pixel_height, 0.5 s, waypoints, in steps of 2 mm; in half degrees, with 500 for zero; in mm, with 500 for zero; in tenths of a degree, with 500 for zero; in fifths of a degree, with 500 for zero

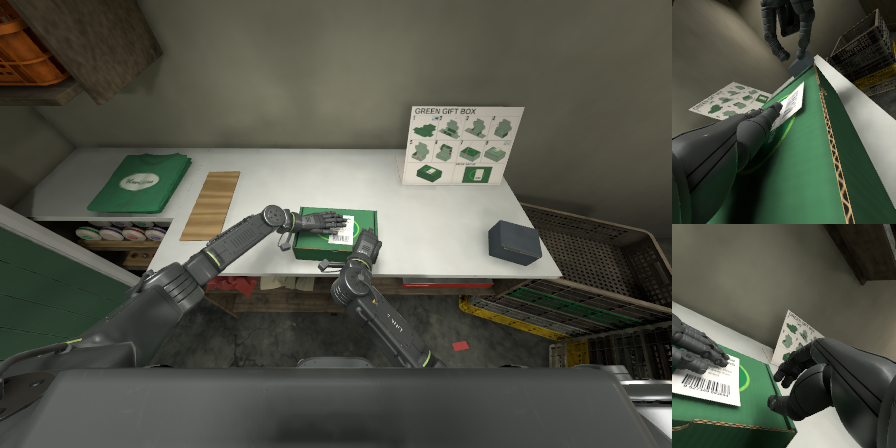R 79 570 338, 9 83 55, 43 -53 73, 15, tips 13 25 104, 20 53 105, 5 54 105, -8 34 56, -17 33 50. L -41 653 408, 31 95 10, -90 32 -28, 25, tips 47 -87 63, 23 -120 81, 3 -129 86, -14 -121 82, -34 -104 70. Base. Head 0 55. Camera 1521, 0 82 57, 100 0 0

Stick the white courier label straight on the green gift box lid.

R391234481505461483499t500501500i500500500m500500500r500500500l499500499 L323235433499501502497t500500500i500500500m502505505r499501501l500500500 B500500500
